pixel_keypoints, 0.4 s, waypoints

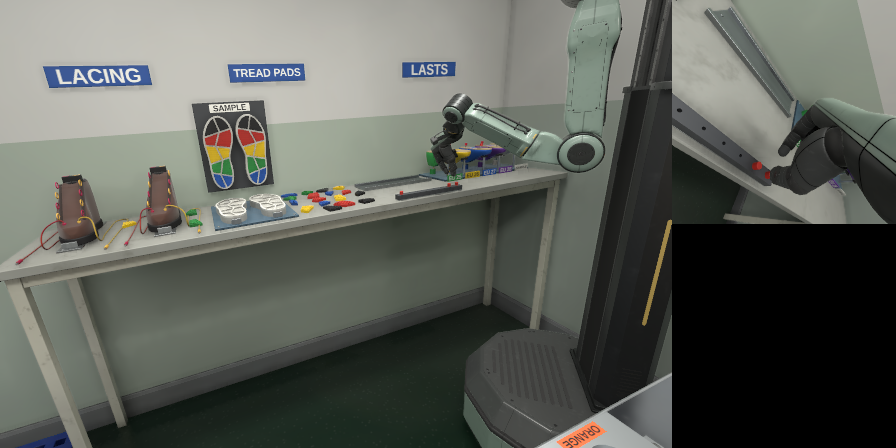R 413 -195 1215, 41 81 42, -27 -34 90, 8, tips 19 37 149, 21 75 150, 8 52 89, -13 48 79. Base. Camera 1111, -7 -95 -31

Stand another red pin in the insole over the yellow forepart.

R602389506614434505609432505t500502500i500499500m500500500r500500500 B500500500
